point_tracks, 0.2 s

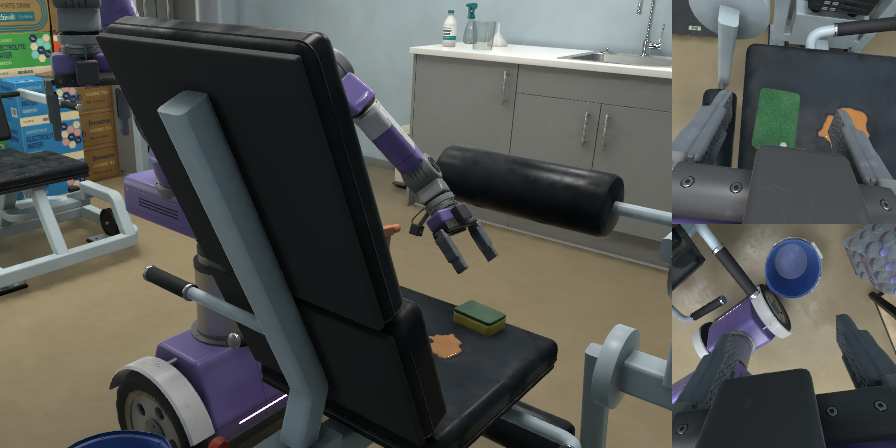R -401 -155 1116, -1 94 34, -90 14 -41, 94. L 294 75 1436, 48 83 -28, -74 22 -64, 93. Camera 1257, 2 -94 -34
0: (82.1, 53.4, 1.076)
1: (126.2, 125.8, 1.140)
2: (53.2, 131.4, 1.093)
10: (444.9, 211.7, 1.469)
11: (458.0, 265.7, 1.400)
12: (490.8, 252.3, 1.472)

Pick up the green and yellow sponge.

0: (83.7, 68.9, 1.084)
1: (127.4, 139.9, 1.148)
2: (55.0, 146.0, 1.101)
10: (444.0, 222.6, 1.477)
11: (457.0, 276.8, 1.408)
12: (489.7, 263.0, 1.480)
